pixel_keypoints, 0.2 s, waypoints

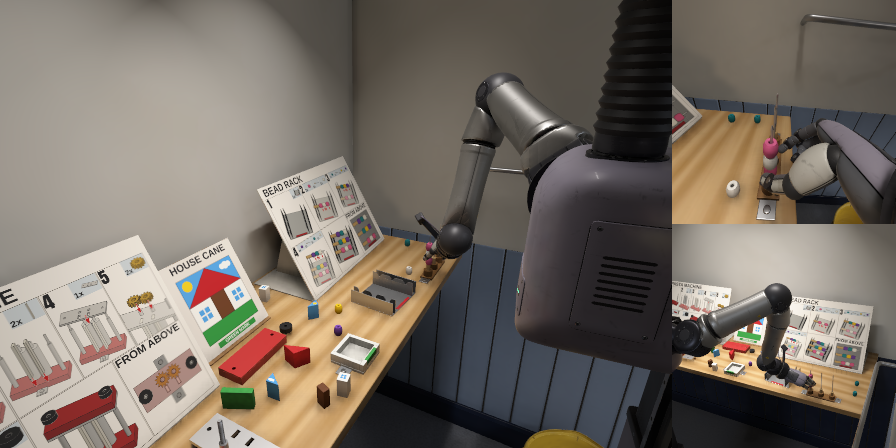R 251 79 1026, -40 48 78, 78 -27 56, 20, tips 13 17 104, 13 62 106, 5 36 62, -8 34 55. Base. Camera 522, -2 -93 -36

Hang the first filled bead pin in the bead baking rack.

R632548493592558504600552499t500500500i500499500m500500500r500500500 B500500500
